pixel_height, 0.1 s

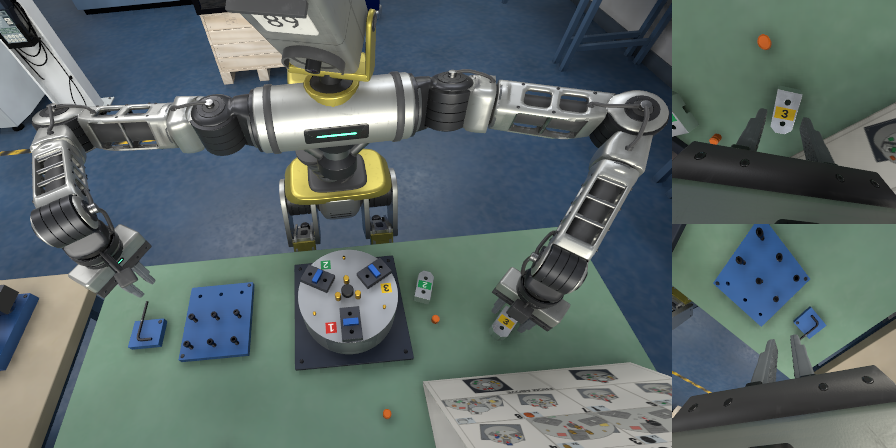R -406 576 287, 0 100 0, -44 0 -90, 20. L 321 705 255, 0 100 0, 71 1 -71, 47. Base. Camera 757, -5 81 58, 100 6 0

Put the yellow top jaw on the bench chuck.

R141284181 L508317048500499500500 B500500500
